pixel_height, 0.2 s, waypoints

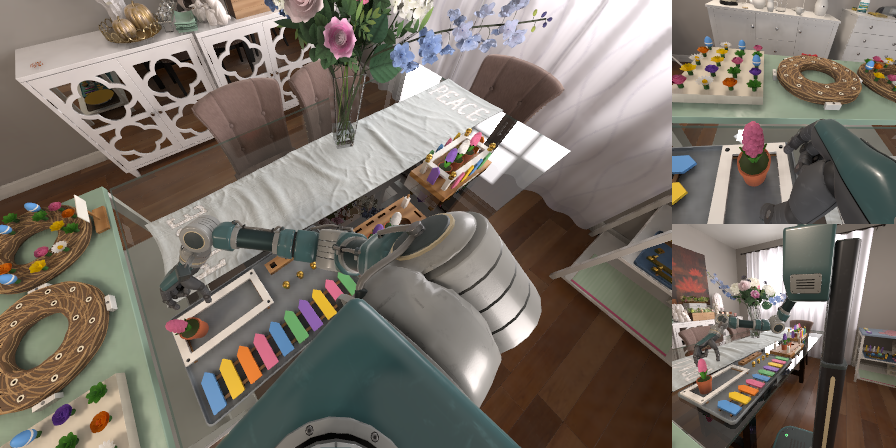R -391 634 116, 11 88 -46, -97 1 -22, 45, tips 15 6 124, 15 88 126, 6 43 74, -10 41 66, -21 40 59. Base. Head -46 60. Camera 755, 0 87 49, 100 0 0

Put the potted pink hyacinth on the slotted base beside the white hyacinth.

R184310111500497500501t500500500i500500500m500500500r500500500l500500500 B500500500 E502500
